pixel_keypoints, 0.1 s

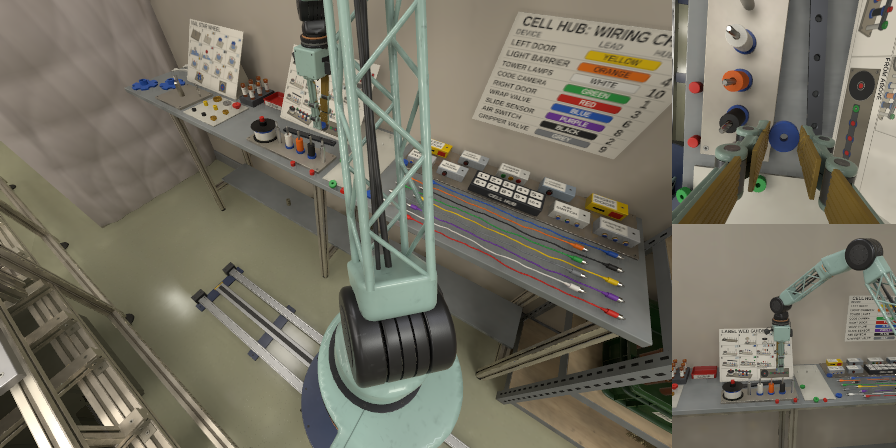R -56 -390 942, 2 63 78, 58 -64 51, 35. Base. Camera 612, 0 -63 -77

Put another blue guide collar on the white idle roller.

R466288491466343495474336490 B500500500
